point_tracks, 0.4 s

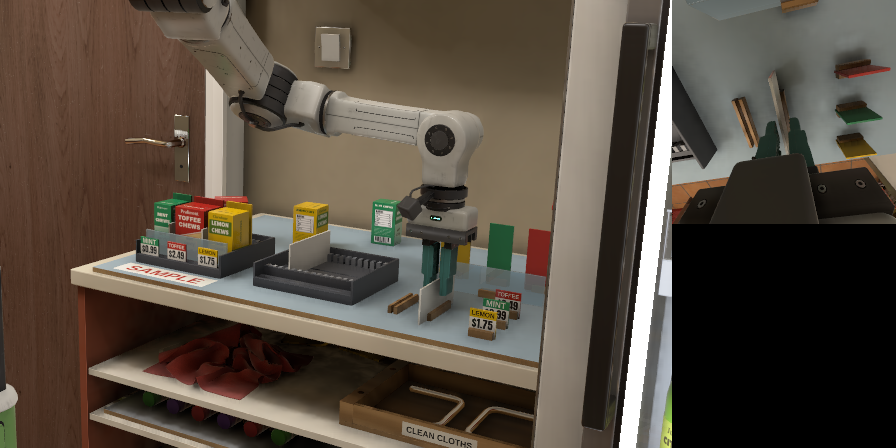R 154 92 1356, -4 97 23, 87 14 -47, 16. Base. Camera 436, 4 -97 -22
0: (442.1, 206.1, 1.329)
1: (426.2, 281.8, 1.364)
2: (448.0, 285.9, 1.348)
base: (0.000, 0.000, 0.000)

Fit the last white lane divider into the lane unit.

0: (442.2, 205.5, 1.329)
1: (431.0, 282.2, 1.360)
2: (443.2, 284.5, 1.351)
